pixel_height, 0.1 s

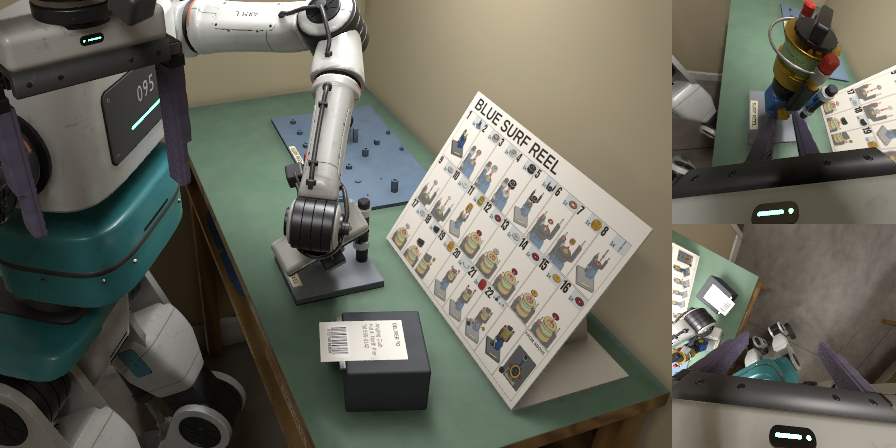R -199 352 560, 0 100 0, -78 0 -63, 128. L -6 680 919, 5 69 72, 87 -39 31, 30. Base. Camera 757, 1 56 83, 100 -1 0

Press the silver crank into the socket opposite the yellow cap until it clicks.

R110193405 L325249084 B500500500
